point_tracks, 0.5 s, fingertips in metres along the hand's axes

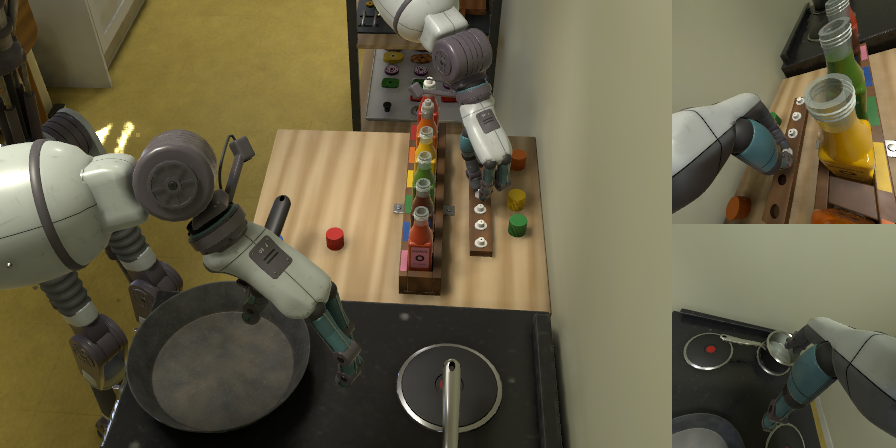R -43 134 945, 6 70 71, 83 36 -42, 119, tips 21 -14 152, 30 130 154, 6 130 155. L 275 -69 1524, 6 71 70, -47 -60 64, 0, tips 21 -42 153, 24 -71 156, 8 -54 93. Base. Camera 1084, -5 -70 -71
0: (288.8, 269.2, 0.859)
1: (251.9, 312.7, 0.974)
2: (348.3, 362.7, 0.915)
3 thumb: (0.021, -0.014, 0.152)
4 index: (0.030, 0.130, 0.154)
5 middle: (0.006, 0.130, 0.155)
10: (485.1, 136.9, 1.440)
11: (477.3, 183.6, 1.531)
12: (483.6, 189.7, 1.518)
13 thumb: (0.021, -0.042, 0.153)
14 index: (0.024, -0.071, 0.156)
15 middle: (0.008, -0.054, 0.093)
base: (0.000, 0.000, 0.000)

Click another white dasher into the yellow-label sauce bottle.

0: (289.3, 268.5, 0.859)
1: (252.4, 312.2, 0.973)
2: (348.9, 362.1, 0.914)
10: (486.6, 108.2, 1.396)
11: (478.1, 157.5, 1.488)
12: (484.5, 163.6, 1.475)
13 thumb: (0.023, -0.053, 0.150)
14 index: (0.026, -0.058, 0.152)
15 middle: (0.008, -0.054, 0.087)
